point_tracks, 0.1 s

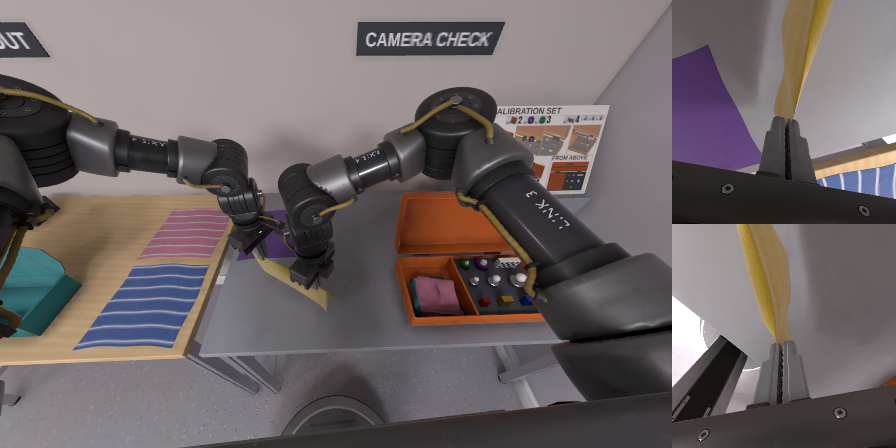R -51 149 566, 0 70 72, 50 -62 60, 2. L -206 85 627, 0 70 72, -50 62 -60, 2. Base. Head -5 46. Camera 660, 0 -69 -72
0: (311.3, 253.7, 0.480)
1: (312.3, 285.6, 0.559)
2: (317.1, 278.8, 0.573)
10: (250.0, 223.7, 0.541)
11: (258.8, 256.1, 0.621)
12: (264.3, 250.6, 0.634)
base: (0.000, 0.000, 0.000)
head: (-0.087, 0.804)

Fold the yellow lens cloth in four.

0: (312.2, 253.3, 0.482)
1: (313.2, 284.8, 0.561)
2: (317.6, 278.7, 0.574)
10: (250.6, 223.6, 0.542)
11: (259.3, 255.9, 0.622)
12: (264.7, 250.6, 0.635)
base: (-0.045, -0.001, 0.058)
